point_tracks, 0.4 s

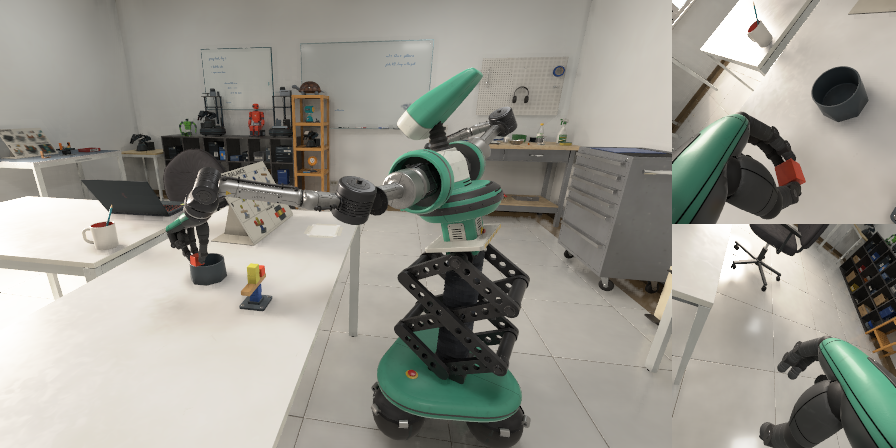R 352 -189 1713, 0 94 33, -82 -19 55, 60, tips 15 9 124, 24 84 125, 6 85 125, -10 40 66, -21 39 59. L -346 80 833, 0 95 32, 81 19 -55, 20, tips 15 -28 124, 23 -62 125, 6 -63 125, -11 -42 56, -22 -42 51. Base. Camera 497, 0 -95 -32
0: (405.3, 162.5, 1.673)
1: (411.1, 187.1, 1.691)
2: (396.6, 185.1, 1.735)
3: (0.015, 0.009, 0.124)
4: (0.024, 0.084, 0.125)
5: (0.006, 0.085, 0.125)
6: (-0.010, 0.040, 0.066)
7: (-0.021, 0.039, 0.059)
10: (189.2, 208.8, 0.795)
11: (200.6, 257.1, 0.822)
12: (191.2, 253.3, 0.844)
13: (0.015, -0.028, 0.124)
14: (0.023, -0.062, 0.125)
15: (0.006, -0.063, 0.125)
16: (-0.011, -0.042, 0.056)
17: (-0.022, -0.042, 0.051)
base: (0.000, 0.000, 0.000)

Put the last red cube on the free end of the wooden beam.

0: (405.2, 162.4, 1.672)
1: (411.0, 187.0, 1.690)
2: (396.5, 185.0, 1.734)
3: (0.015, 0.010, 0.124)
7: (-0.021, 0.039, 0.058)
10: (188.7, 209.2, 0.795)
11: (198.4, 256.8, 0.826)
12: (192.5, 254.4, 0.840)
13: (0.016, -0.038, 0.121)
14: (0.023, -0.057, 0.124)
15: (0.006, -0.059, 0.123)
16: (-0.011, -0.043, 0.056)
base: (-0.005, -0.039, 0.098)
